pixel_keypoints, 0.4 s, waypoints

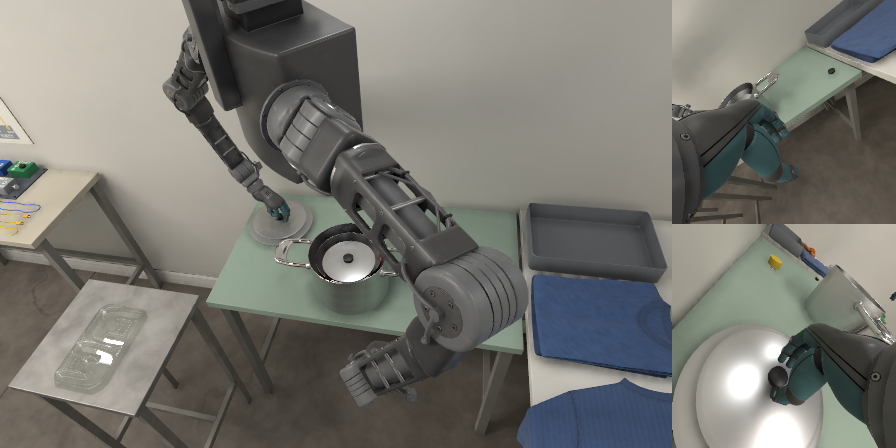R -214 -30 1650, 10 70 71, 85 31 -42, 41, tips 15 19 124, 24 75 125, 6 75 125, -10 40 66. L 115 343 989, 11 71 70, -25 70 -67, 47, tips 15 -16 124, 24 -78 125, 7 -78 125, -10 -41 66. Base. Camera 1171, -11 -70 -71

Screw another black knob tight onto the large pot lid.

R436451500435482501450490499t500500500i500500500r500500500 L548685500547745503552708498t500500500i500499500m500500500r500500499 B500500500
